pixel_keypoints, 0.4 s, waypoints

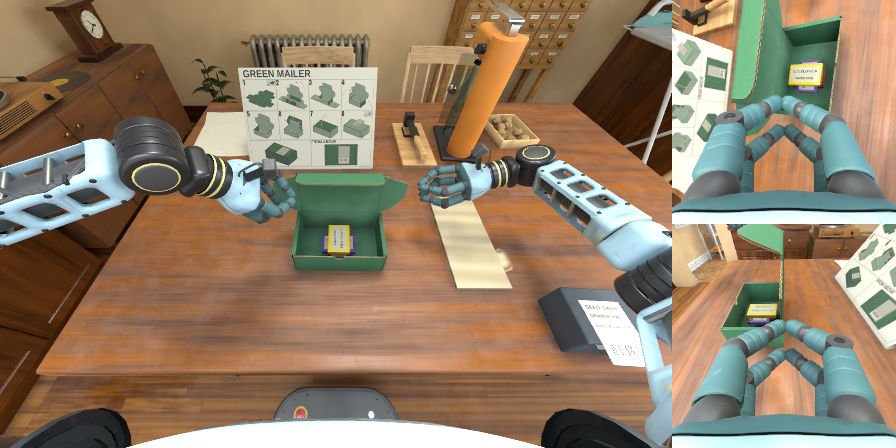R 212 -78 585, -94 21 27, 1 -78 62, 0, tips 19 -5 131, 19 9 130, -19 8 131, -19 -5 130. L -104 -44 476, 50 15 85, 10 97 -23, 0, tips 19 4 130, 19 -8 131, -19 -6 130, -19 7 130. Base. Head 0 52. Camera 557, 0 -62 -79

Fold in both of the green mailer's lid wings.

R643430500588456497587444504t500502499i500496498m500497499r500503498 L350429647415465565415452571t500498499i500504498m500504498r500497499
